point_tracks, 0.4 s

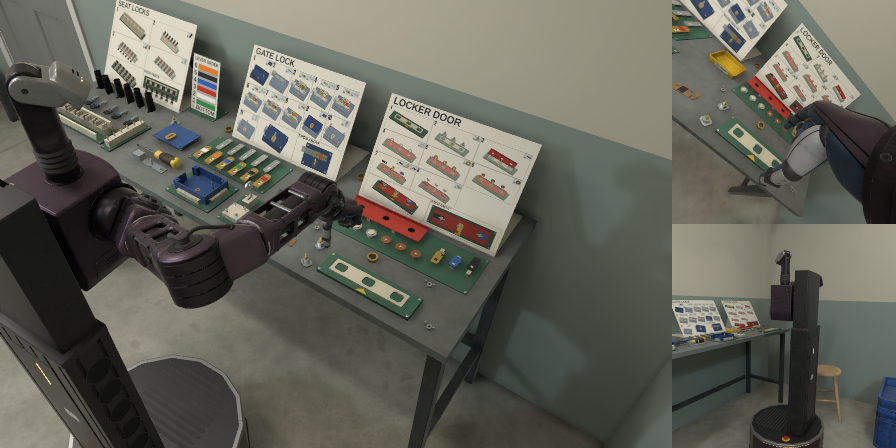R 4 14 1110, 0 73 69, 53 -58 62, 46, tips 13 -1 104, 13 79 105, 5 37 63, -9 34 56, -18 33 50. Base. Camera 1803, 0 -73 -68
0: (337.5, 184.9, 1.027)
1: (328.5, 239.5, 1.089)
2: (345.3, 220.6, 1.130)
3: (0.013, -0.001, 0.104)
4: (0.013, 0.079, 0.105)
5: (0.005, 0.037, 0.063)
6: (-0.009, 0.034, 0.056)
7: (-0.018, 0.033, 0.050)
base: (0.000, 0.000, 0.000)

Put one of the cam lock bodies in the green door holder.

0: (325.5, 192.0, 1.091)
1: (320.2, 239.1, 1.162)
2: (331.5, 229.7, 1.184)
3: (0.013, 0.019, 0.105)
4: (0.013, 0.060, 0.105)
5: (0.005, 0.036, 0.063)
7: (-0.017, 0.033, 0.050)
